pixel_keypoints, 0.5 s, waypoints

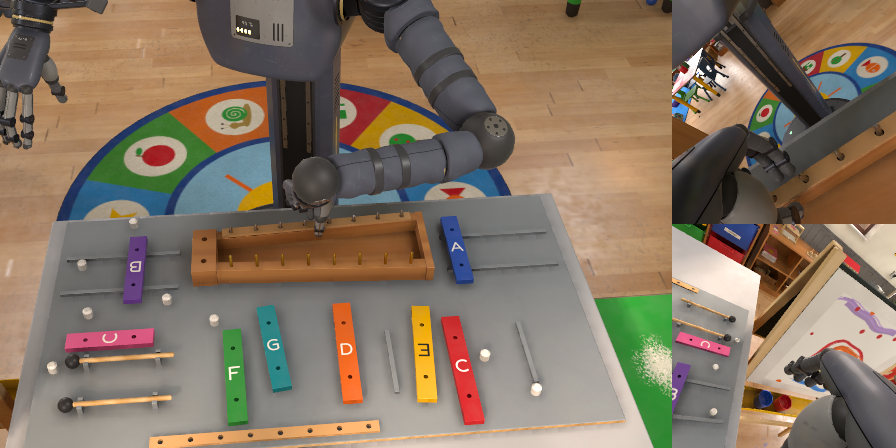R -459 -166 1300, -1 71 71, -28 68 -68, 96, tips 15 -12 123, 21 106 124, 4 106 125, -13 107 122, -28 104 102. L -33 -5 1486, -1 70 71, 15 71 -69, 27, tips 15 -26 124, 23 -68 126, 6 -68 126, -10 -40 62, -22 -39 57. Camera 1104, 1 -71 -71

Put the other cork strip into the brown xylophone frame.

R189244500 L480384472482478472478447476t500500500i500500500m500500500r500500504l501500502
